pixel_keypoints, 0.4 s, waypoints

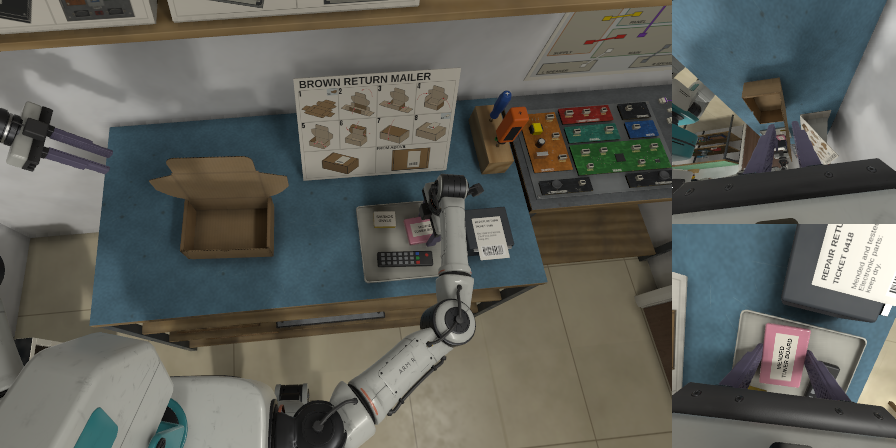R 252 12 1199, -1 35 94, 18 92 -34, 74. L -520 -142 974, 70 25 67, -2 -93 38, 30. Base. Camera 1141, 1 -35 -94

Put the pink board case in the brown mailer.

R594468445581472450589517451 L208374500 B500500500
